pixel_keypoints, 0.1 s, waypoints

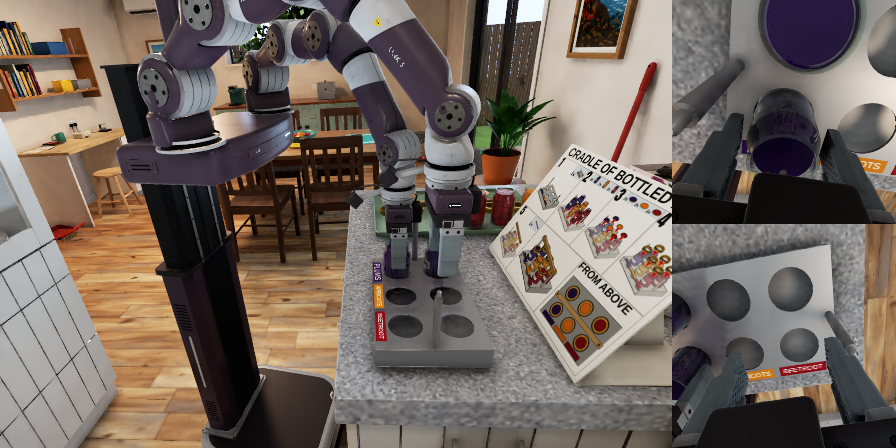R 171 50 580, 6 90 43, -6 44 -90, 67. L 130 63 765, 7 90 43, -8 43 -90, 67. Base. Camera 480, -6 -90 -43

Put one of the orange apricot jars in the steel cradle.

R611439498599526498611567498 L560430473 B501501501
